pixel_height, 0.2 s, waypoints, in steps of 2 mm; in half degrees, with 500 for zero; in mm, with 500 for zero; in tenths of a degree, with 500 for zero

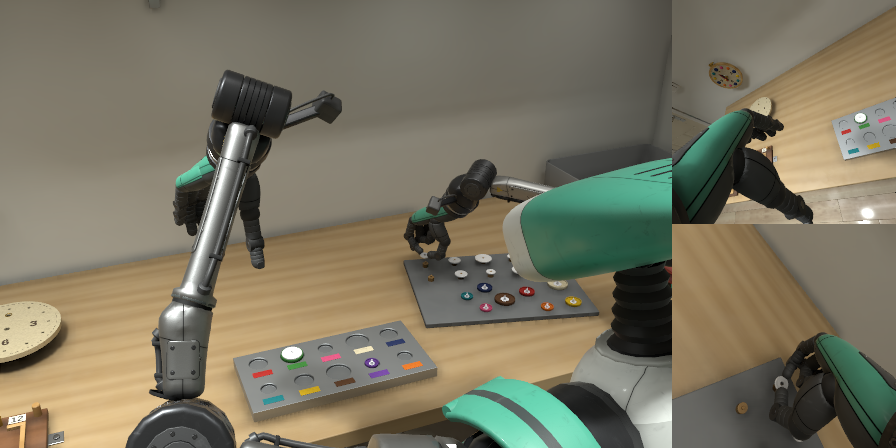R 162 702 1278, -1 100 0, -68 0 74, 5, tips 18 32 107, 18 60 108, 7 44 67, -10 41 59, -21 40 54. L -134 393 770, 0 100 0, 57 0 -82, 96, tips 15 12 123, 21 -106 124, 4 -106 125, -13 -107 122, -28 -104 102. Base. Camera 1578, -1 44 90, 100 3 0

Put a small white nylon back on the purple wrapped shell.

R420259444500498500497t500501499i500498499m500500500r500500500l500500501 L233239593 B500500500
